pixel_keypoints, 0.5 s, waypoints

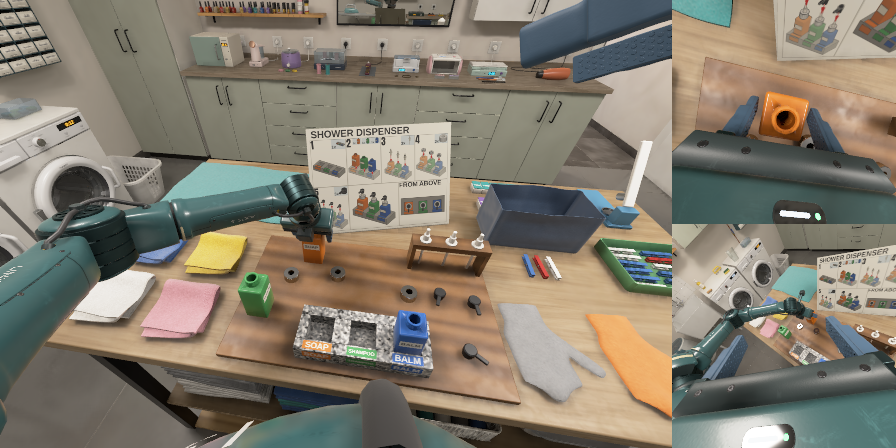R 159 -112 185, -63 -4 78, 76 -23 60, 110. L -56 30 707, 7 40 91, 99 9 -11, 68. Base. Camera 579, 0 -75 -66

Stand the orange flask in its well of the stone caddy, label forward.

L470486500483517505471515495
